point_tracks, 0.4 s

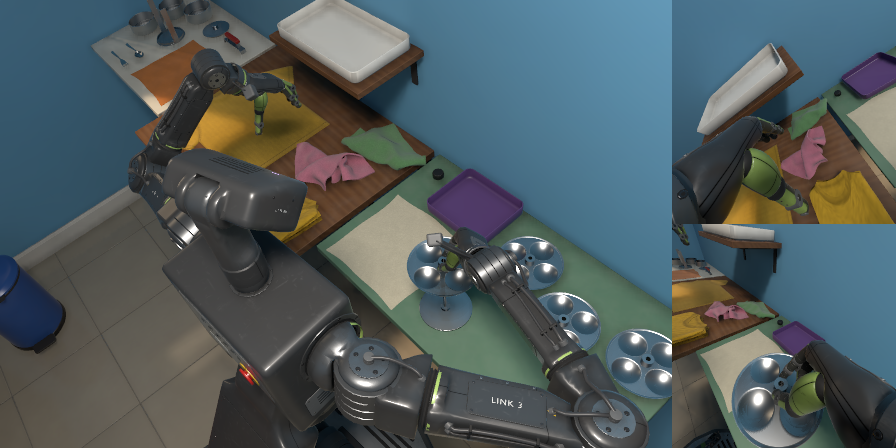R 221 75 1172, -31 44 84, 35 -77 53, 7, tips 15 32 124, 15 62 125, 6 45 63, -10 43 56, -22 42 51. L -137 -253 1353, 18 61 77, -72 62 -33, 96, tips 15 12 123, 21 -106 124, 4 -106 125, -13 -107 122, -28 -104 102. Base. Camera 1182, -18 -61 -77
0: (473.8, 234.8, 1.071)
1: (441.9, 265.2, 1.165)
2: (445.2, 254.6, 1.180)
3: (0.015, 0.032, 0.124)
4: (0.015, 0.062, 0.125)
5: (0.006, 0.045, 0.063)
6: (-0.010, 0.043, 0.056)
7: (-0.022, 0.042, 0.051)
10: (262.7, 73.7, 1.261)
11: (257.9, 129.2, 1.334)
12: (295.0, 101.8, 1.372)
13: (0.015, 0.012, 0.123)
14: (0.021, -0.106, 0.124)
15: (0.004, -0.106, 0.125)
16: (-0.013, -0.107, 0.122)
17: (-0.028, -0.104, 0.102)
base: (0.000, 0.000, 0.000)

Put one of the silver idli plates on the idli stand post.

0: (473.7, 238.6, 1.080)
1: (442.4, 267.1, 1.176)
2: (444.9, 259.2, 1.187)
3: (0.017, 0.046, 0.119)
4: (0.018, 0.047, 0.120)
6: (-0.010, 0.044, 0.056)
10: (262.6, 73.7, 1.261)
11: (257.9, 129.2, 1.334)
12: (294.9, 101.8, 1.372)
